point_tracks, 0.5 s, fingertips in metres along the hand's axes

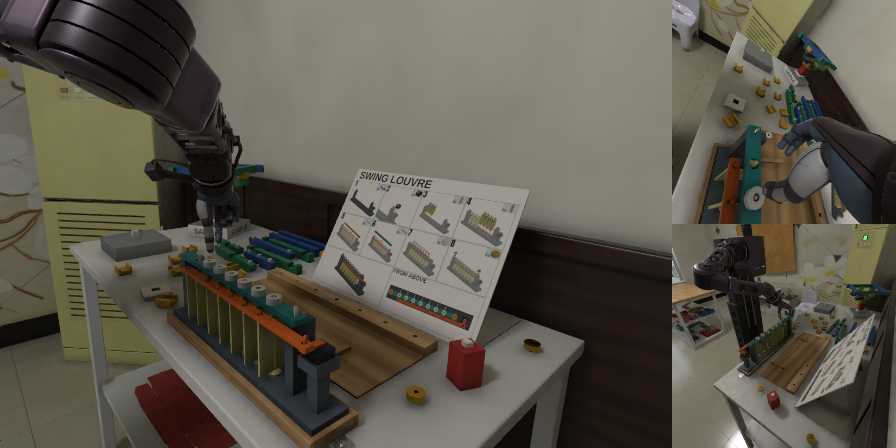R -216 30 706, -3 97 23, -17 -23 96, 43, tips 13 12 104, 20 67 105, 5 68 106, -8 34 55, -18 33 50. Base. Camera 1143, 2 -97 -23
0: (208.3, 171.0, 0.678)
1: (209.0, 245.1, 0.676)
2: (213.5, 235.3, 0.736)
3 thumb: (0.013, 0.012, 0.104)
4 index: (0.020, 0.067, 0.105)
5 middle: (0.005, 0.068, 0.106)
6 ring: (-0.008, 0.034, 0.055)
7 little: (-0.018, 0.033, 0.050)
base: (0.000, 0.000, 0.000)

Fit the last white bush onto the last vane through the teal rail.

0: (216.7, 204.4, 0.813)
1: (215.9, 266.3, 0.810)
2: (222.2, 256.8, 0.870)
5 middle: (0.005, 0.067, 0.106)
7 little: (-0.017, 0.033, 0.049)
